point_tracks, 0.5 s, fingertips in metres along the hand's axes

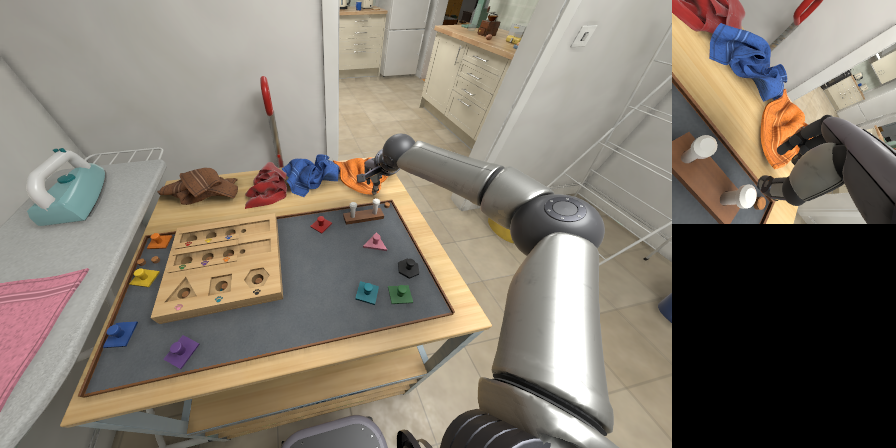R 102 -110 709, 4 64 77, -27 -74 62, 19, tips 13 17 104, 13 61 105, 6 37 62, -8 34 55. Base. Head -12 47. Camera 1401, 0 -68 -73
0: (373.7, 149.1, 0.616)
1: (372.9, 189.5, 0.697)
2: (368.0, 180.9, 0.721)
3 thumb: (0.013, 0.017, 0.104)
4 index: (0.013, 0.061, 0.105)
5 middle: (0.006, 0.037, 0.062)
6 ring: (-0.008, 0.034, 0.055)
base: (0.000, 0.000, 0.000)
head: (-0.216, 0.816)

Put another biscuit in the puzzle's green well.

0: (394.9, 164.8, 0.682)
1: (389.5, 201.8, 0.756)
2: (387.1, 193.5, 0.783)
5 middle: (0.005, 0.036, 0.061)
